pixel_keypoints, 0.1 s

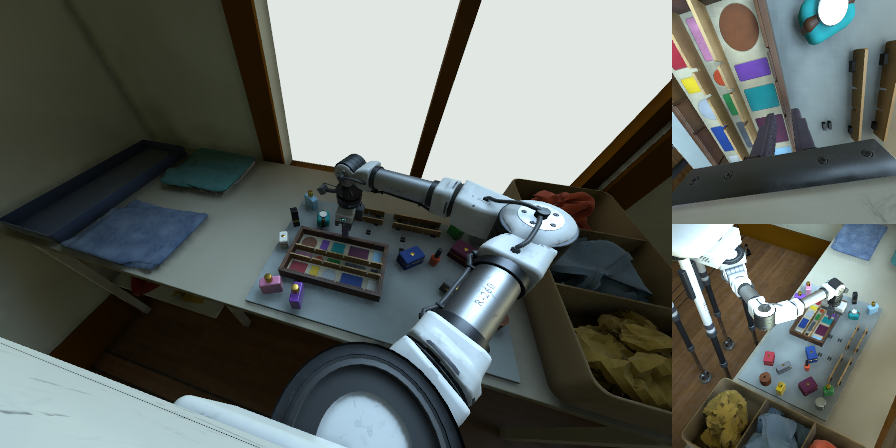R 33 21 713, -1 68 73, 28 -70 66, 22. Base. Camera 621, 0 -68 -74

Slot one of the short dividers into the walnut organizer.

R519448557515497551518484549
